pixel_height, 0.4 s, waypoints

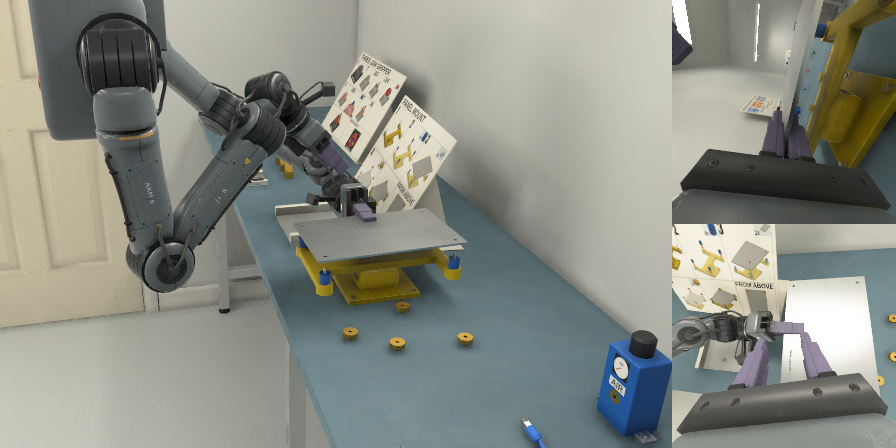R 7 457 1344, 59 74 33, 49 0 -87, 46. L 81 587 1347, 28 -5 -96, 3 100 -4, 9. Base. Camera 708, 1 40 92, 100 -2 0

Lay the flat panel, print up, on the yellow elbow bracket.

R333161252 L368224116499501502491 B500500500
